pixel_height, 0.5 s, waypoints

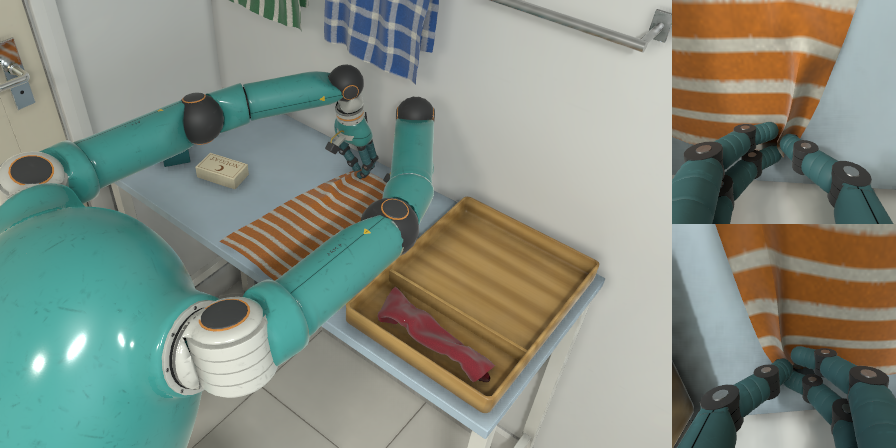R 170 948 1103, 7 99 14, -75 -4 66, 0, tips 0 -1 145, 12 14 146, -12 5 147. L 58 947 1207, 14 99 10, -75 4 66, 0, tips 0 5 147, 12 -13 147, -12 -9 148. Base. Camera 966, 1 68 73, 100 -1 0

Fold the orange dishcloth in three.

R410198013500500500501t500508496i500496499m500493497 L358168015500500501500t500488495i500507498m500509496 B500500500
